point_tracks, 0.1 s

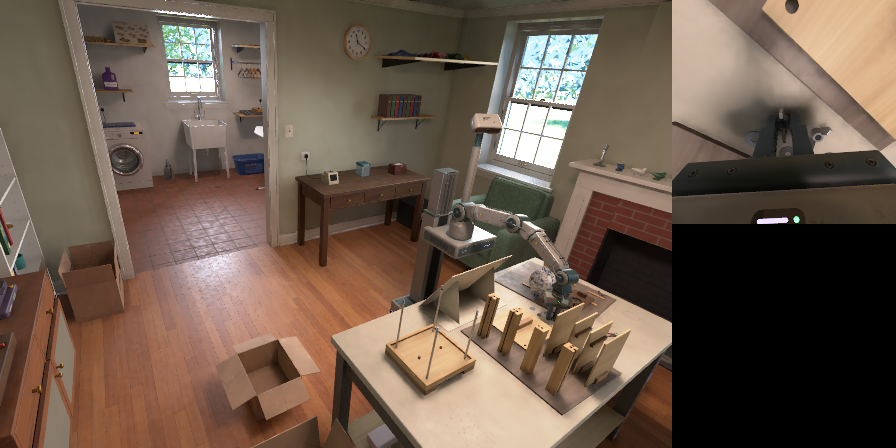R 1007 439 1670, -6 91 41, -96 -17 23, 16. Base. Camera 1062, 5 -91 -42
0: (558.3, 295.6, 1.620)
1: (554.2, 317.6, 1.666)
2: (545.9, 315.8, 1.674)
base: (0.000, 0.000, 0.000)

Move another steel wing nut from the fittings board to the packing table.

0: (557.9, 296.5, 1.622)
1: (552.1, 318.1, 1.670)
2: (547.4, 317.1, 1.674)
